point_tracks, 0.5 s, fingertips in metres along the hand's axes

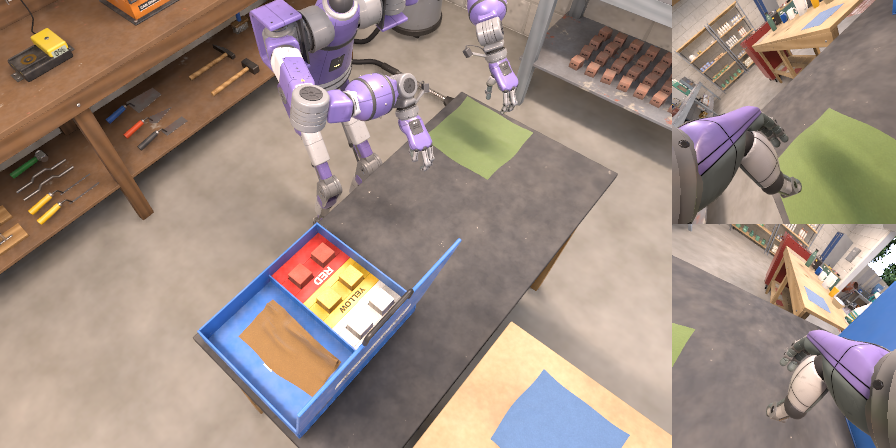R 245 -198 1498, 5 55 83, 42 74 -52, 60, tips 15 9 124, 24 84 125, 6 84 125, -10 40 66. L 514 -388 1614, 6 55 83, -53 -69 49, 60, tips 15 -10 125, 23 -84 126, 6 -84 125, -10 -40 66. Base. Camera 1300, -6 -55 -83
0: (421.5, 127.6, 1.398)
1: (410.9, 147.2, 1.519)
2: (424.6, 165.5, 1.477)
3 thumb: (0.015, 0.009, 0.124)
4 index: (0.024, 0.084, 0.125)
5 middle: (0.006, 0.084, 0.125)
6 ring: (-0.010, 0.040, 0.066)
10: (504.0, 71.6, 1.514)
11: (487.3, 94.7, 1.633)
12: (504.5, 108.8, 1.594)
13 thumb: (0.015, -0.010, 0.125)
14 index: (0.023, -0.084, 0.126)
15 middle: (0.006, -0.084, 0.125)
16 ring: (-0.010, -0.040, 0.066)
base: (0.000, 0.000, 0.000)

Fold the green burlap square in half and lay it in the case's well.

0: (452.0, 109.8, 1.448)
1: (437.0, 131.4, 1.567)
2: (456.2, 145.9, 1.530)
4 index: (0.023, 0.085, 0.125)
5 middle: (0.006, 0.085, 0.125)
6 ring: (-0.010, 0.040, 0.065)
10: (509.8, 67.8, 1.582)
11: (491.3, 91.5, 1.699)
12: (511.8, 102.4, 1.665)
13 thumb: (0.015, -0.009, 0.124)
15 middle: (0.006, -0.085, 0.125)
